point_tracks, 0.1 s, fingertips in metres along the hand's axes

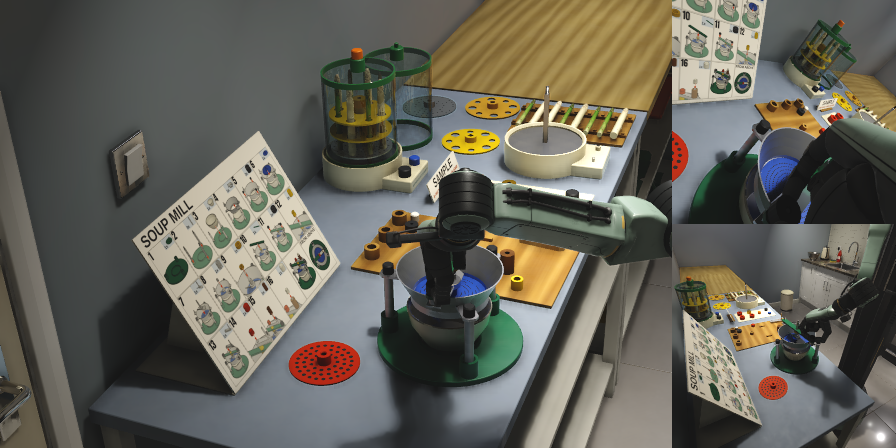R 156 105 1616, 5 85 52, -7 -52 85, 11, tips 23 36 128, 24 77 131, 8 54 76, -14 51 68. Base. Camera 1059, -6 -87 -49
0: (436.0, 224.5, 1.553)
1: (437.7, 296.4, 1.603)
2: (434.6, 285.0, 1.629)
3 thumb: (0.023, 0.036, 0.128)
4 index: (0.024, 0.077, 0.131)
5 middle: (0.008, 0.054, 0.076)
6 ring: (-0.014, 0.051, 0.068)
base: (0.000, 0.000, 0.000)

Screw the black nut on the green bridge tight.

0: (436.3, 224.4, 1.554)
1: (438.6, 296.2, 1.603)
2: (433.9, 284.9, 1.630)
3 thumb: (0.022, 0.035, 0.128)
4 index: (0.024, 0.077, 0.130)
5 middle: (0.008, 0.055, 0.076)
